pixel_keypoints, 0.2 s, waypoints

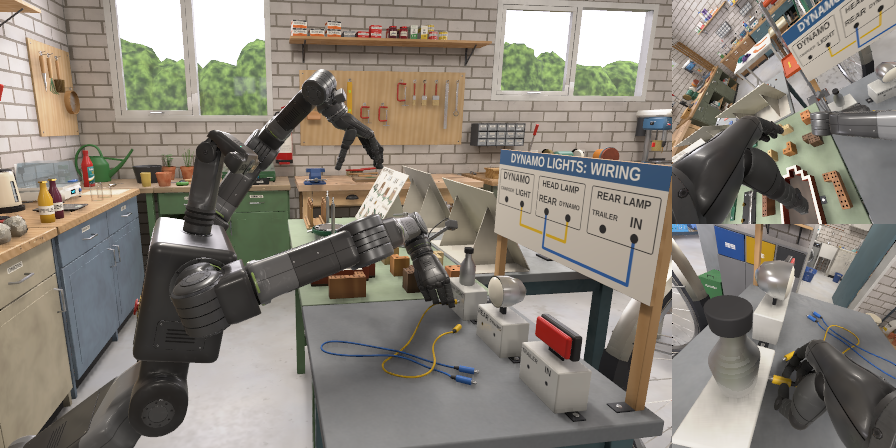R 284 205 1089, 38 91 19, -1 21 -98, 1, tips 16 35 106, 19 57 108, 6 45 63, -10 43 56, -22 42 51. L 62 -155 1152, 0 98 22, -94 7 -33, 96, tips 15 12 123, 21 -106 124, 4 -106 125, -13 -107 122, -28 -104 102. Base. Camera 468, 0 -98 -22

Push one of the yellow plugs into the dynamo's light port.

R598557499613619496614622503t504516491i503486492m500500500r500500500l500500501 L523341500502412500542410500 B500500500
